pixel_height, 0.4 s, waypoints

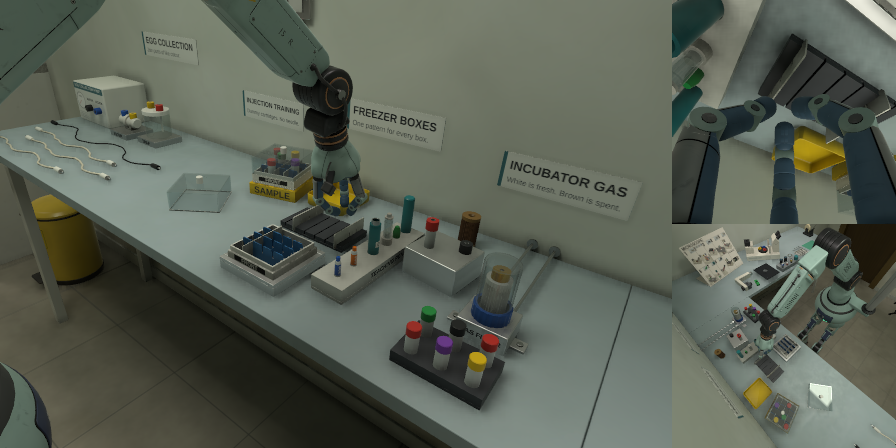R 29 381 787, 18 95 24, -79 0 62, 16, tips 0 -16 147, 14 8 146, -13 8 147. Base. Camera 469, 2 47 88, 100 -4 0

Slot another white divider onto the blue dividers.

R346223045501501498501i500500501m500500500 B500500500
